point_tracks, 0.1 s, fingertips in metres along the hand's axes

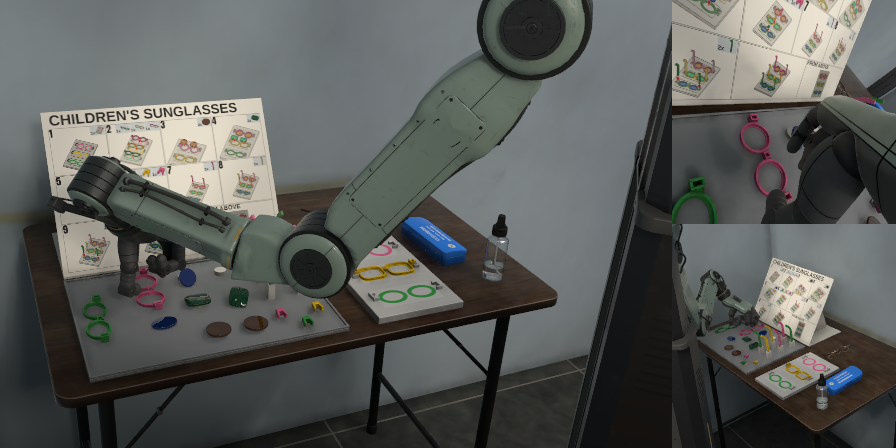R -317 103 1331, -6 90 43, 44 -36 82, 33, tips 21 20 133, 21 92 134, 8 52 89, -13 49 80. Base. Camera 722, 6 -90 -43
0: (145.4, 219.8, 1.280)
1: (138.8, 290.2, 1.309)
2: (158.4, 277.0, 1.353)
3 thumb: (0.021, 0.020, 0.133)
4 index: (0.021, 0.092, 0.134)
5 middle: (0.008, 0.052, 0.089)
6 ring: (-0.013, 0.049, 0.080)
base: (0.000, 0.000, 0.000)

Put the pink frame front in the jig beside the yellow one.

0: (146.3, 221.2, 1.281)
1: (139.4, 291.5, 1.311)
2: (158.8, 278.3, 1.354)
6 ring: (-0.013, 0.049, 0.079)
